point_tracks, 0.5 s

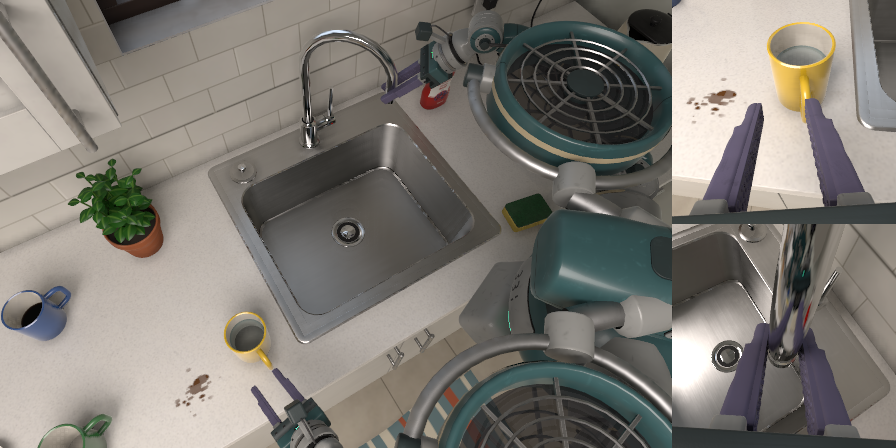R 109 -279 991, -70 28 66, 9 -88 47, 23. L -119 281 820, -55 -32 77, 76 -57 31, 35. Camera 1141, 0 -47 -88
0: (434.1, 62.3, 0.912)
1: (386.2, 98.7, 0.981)
2: (387.0, 83.6, 1.002)
10: (301.2, 428.7, 0.728)
11: (279.6, 373.1, 0.828)
12: (254.5, 394.3, 0.812)

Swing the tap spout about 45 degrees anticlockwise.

0: (433.8, 62.3, 0.912)
1: (385.8, 101.1, 0.978)
2: (387.0, 80.9, 1.005)
10: (301.2, 428.4, 0.728)
11: (279.7, 372.8, 0.829)
12: (254.5, 394.0, 0.812)
